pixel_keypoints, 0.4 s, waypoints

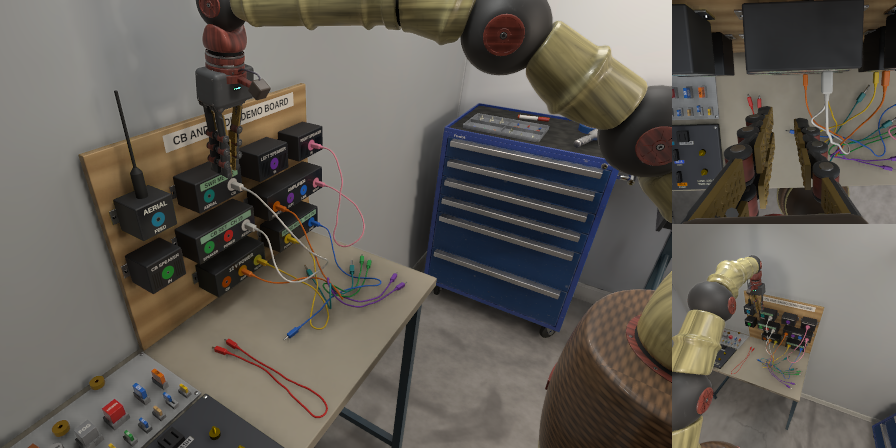R -206 -117 833, -12 81 58, 55 -43 71, 20. Camera 743, 1 -86 -52

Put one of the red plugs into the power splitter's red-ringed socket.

R361305334357418346375406351
